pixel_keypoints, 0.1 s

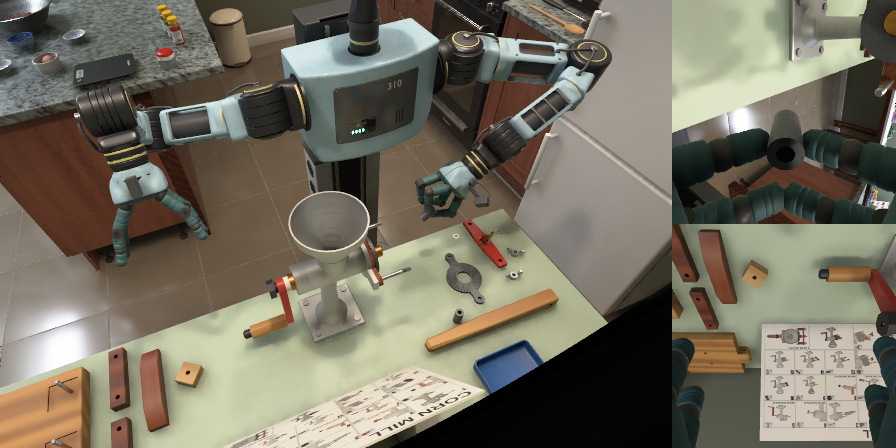R -292 30 708, 23 91 34, 92 -32 22, 112, tips 19 -66 131, 19 66 131, -19 66 131, -19 -66 131. L 188 -30 929, -72 62 31, -61 -33 -72, 14, tips 19 16 108, 19 -14 109, -19 -6 108, -19 7 108. Base. Camera 832, -5 -65 -76

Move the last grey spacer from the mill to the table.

R299425500287545500366507500t500500500i500500500m500500500r500500500 L628426492600488542606487525t500498499i500503498m500501498r500498498 B500500500
